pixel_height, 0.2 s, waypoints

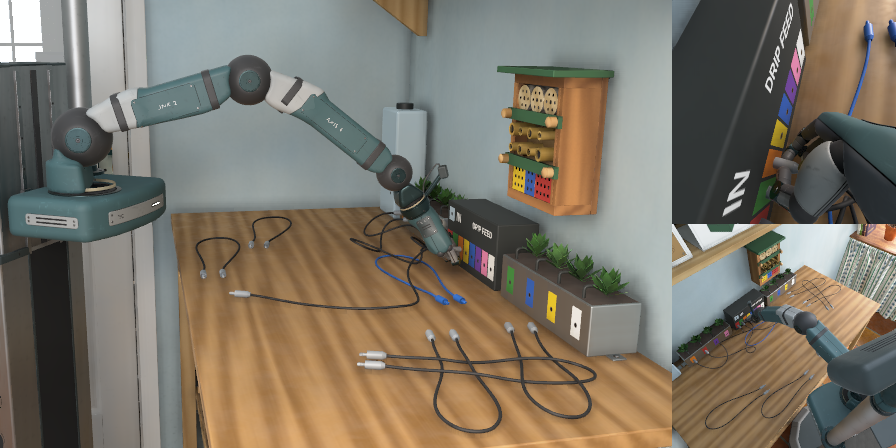R 271 446 1700, 54 54 65, 19 67 -71, 0, tips 16 39 104, 18 59 109, 7 45 62. Base. Camera 479, 0 22 97, 100 -2 0

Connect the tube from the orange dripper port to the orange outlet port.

R455250034500500500500t502504498i502492493m499499504 B500500500
